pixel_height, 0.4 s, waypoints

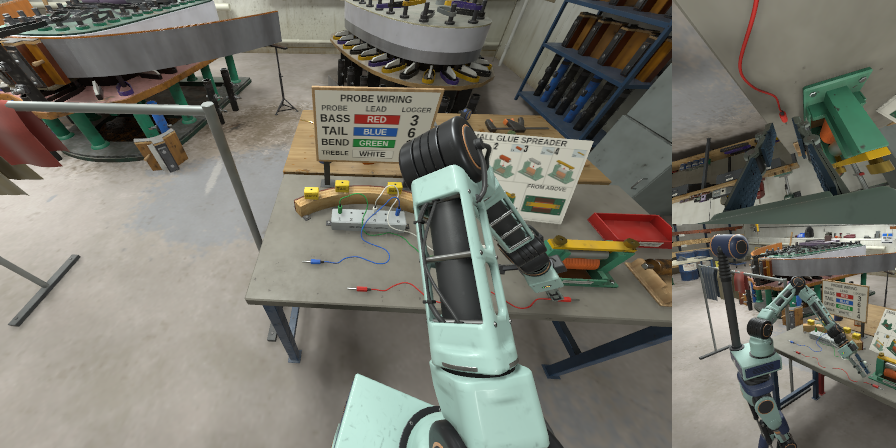R 603 640 331, 71 71 1, 3 -5 100, 32. Base. Camera 711, 0 74 67, 100 0 0

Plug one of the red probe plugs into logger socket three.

R561296024493503499500 B500500500
